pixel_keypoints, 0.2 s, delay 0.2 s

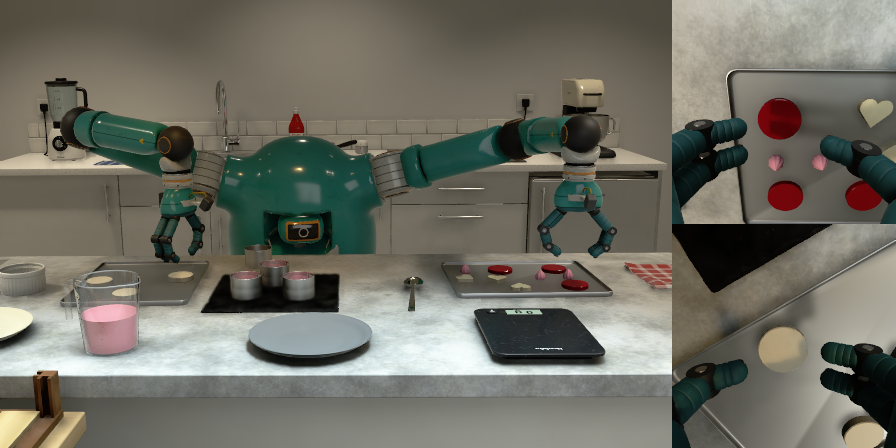R -319 68 1616, 2 98 19, -43 18 -88, 54, tips 0 -36 133, 12 35 135, -12 35 135. L 466 59 1523, 1 98 20, -100 1 4, 54, tips 0 36 133, 12 -35 134, -12 -35 134. Base. Camera 448, -1 -98 -21

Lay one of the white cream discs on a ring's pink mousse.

R342470503355550502335562505t500500500i500500500m500500500 L739453500719544500754543500t500500500i500500500m500500500 B500500500
